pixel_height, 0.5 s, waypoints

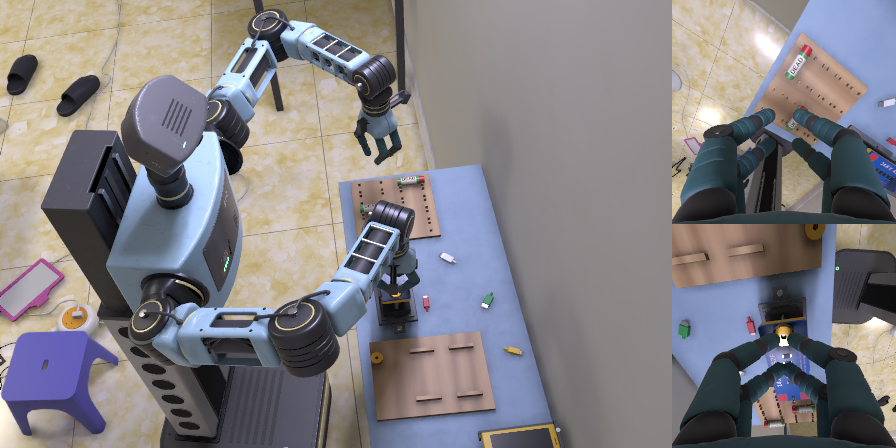R 3 1303 831, 0 100 8, -100 0 5, 7, tips 18 -12 131, 19 11 131, -19 5 129, -19 -5 129. L -18 1260 1146, 0 100 -1, 62 -1 -79, 17, tips 19 17 131, 19 -17 131, -19 -17 130, -19 17 131. Base. Camera 1411, -7 80 60, 100 9 0

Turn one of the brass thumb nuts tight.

R401282106500594500493t500513494i500479490m500485492r500515492 L378150151500500500499t500500500i500499500m500500500r500499500 B500500500
